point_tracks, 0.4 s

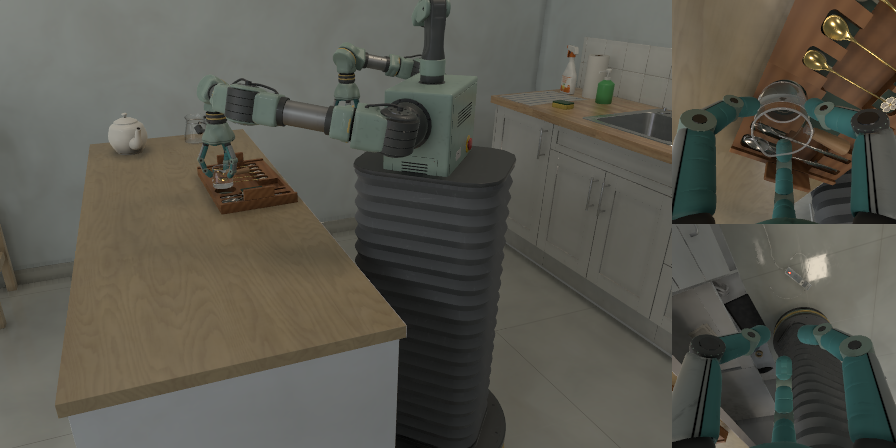R 41 -365 2069, 2 91 41, 91 16 -39, 32, tips 0 -24 146, 21 12 147, -21 12 147. L -340 -157 1697, 2 92 40, 17 -39 90, 51, tips 0 31 146, 30 -18 146, -30 -17 146. Base. Camera 1598, -1 -91 -41
0: (345.9, 89.5, 2.020)
1: (339.8, 122.1, 2.080)
2: (352.9, 123.4, 2.059)
3: (0.000, -0.024, 0.146)
4: (0.021, 0.012, 0.147)
5: (-0.021, 0.012, 0.147)
10: (217.1, 131.0, 1.649)
11: (225.2, 166.8, 1.729)
12: (216.9, 174.2, 1.665)
13: (0.000, 0.031, 0.146)
14: (0.030, -0.018, 0.146)
15: (-0.030, -0.017, 0.146)
base: (0.000, 0.000, 0.000)

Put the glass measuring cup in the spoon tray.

0: (346.0, 89.6, 2.020)
1: (339.9, 122.1, 2.080)
2: (353.1, 123.4, 2.059)
3: (0.000, -0.024, 0.147)
4: (0.022, 0.012, 0.147)
10: (217.1, 132.1, 1.651)
11: (224.3, 168.5, 1.724)
12: (217.8, 174.4, 1.673)
13: (0.000, 0.018, 0.141)
14: (0.014, -0.008, 0.140)
15: (-0.012, -0.008, 0.140)
